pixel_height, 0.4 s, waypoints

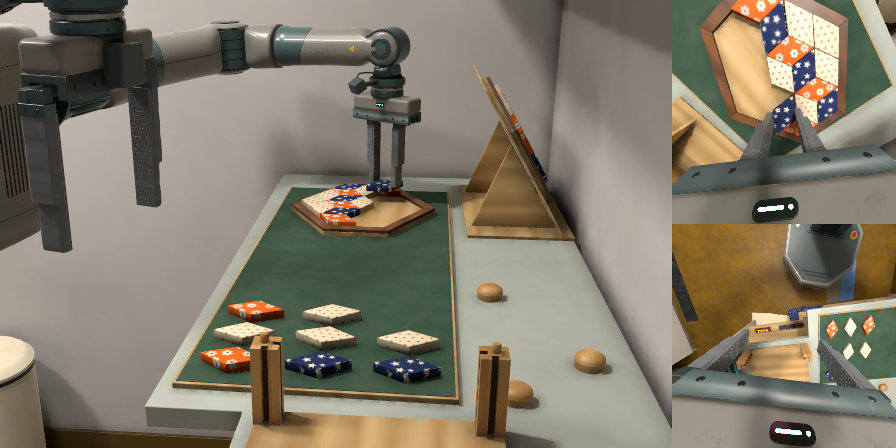R -216 236 724, 0 100 0, 37 0 93, 128. L 98 437 1566, 0 100 0, -80 0 60, 40. Base. Camera 500, 0 32 95, 100 0 0

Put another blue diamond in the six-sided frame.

R105213263 L385177062500500500460 B500500500
